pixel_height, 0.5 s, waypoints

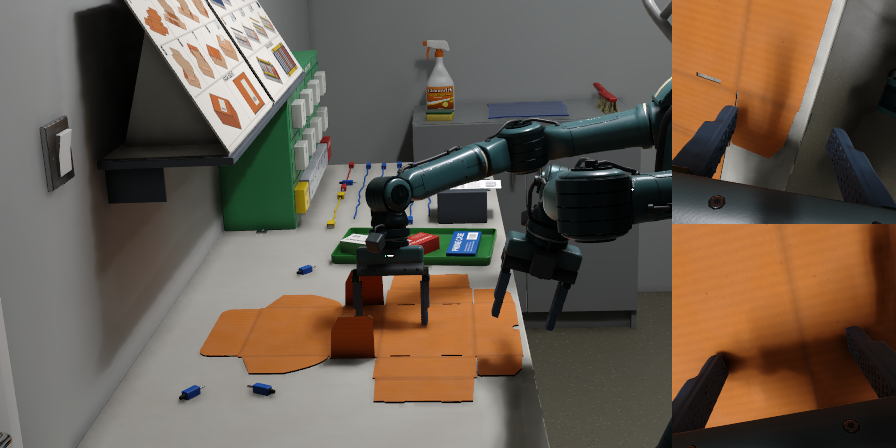R 58 650 1678, -2 97 -25, -100 0 10, 99. L 256 599 1530, -28 96 2, 96 28 -9, 74. Base. Camera 667, -2 28 96, 100 6 0

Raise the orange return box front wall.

R406323005501500500501 L515310040501501508510 B500500500
